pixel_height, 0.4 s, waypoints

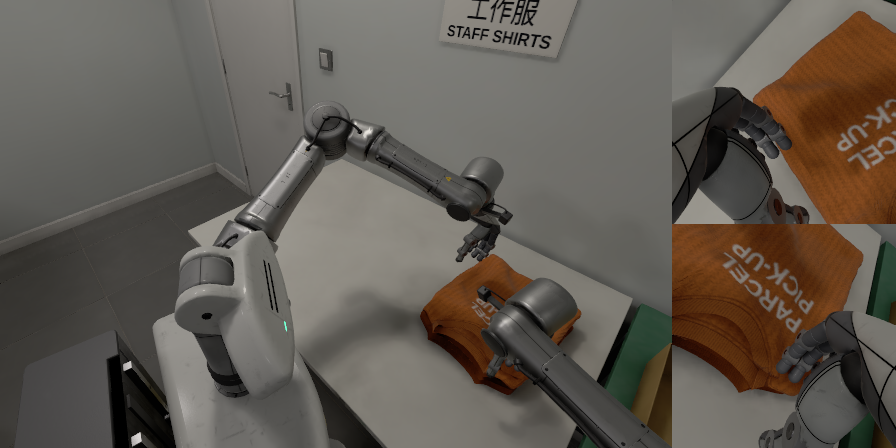R 334 671 354, -30 93 -21, 76 37 54, 59, tips 12 13 134, 25 88 135, 7 88 136, -11 89 131. L 333 594 597, -29 94 -18, -80 -34 -49, 59, tips 13 -14 134, 24 -88 135, 6 -88 135, -11 -89 132. Base. Camera 792, -1 63 78, 100 2 0

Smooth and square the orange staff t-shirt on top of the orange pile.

R545320197502507497500t500499500i500500500m500501500r500500500 L469255198500500500499t500500500 B500500500
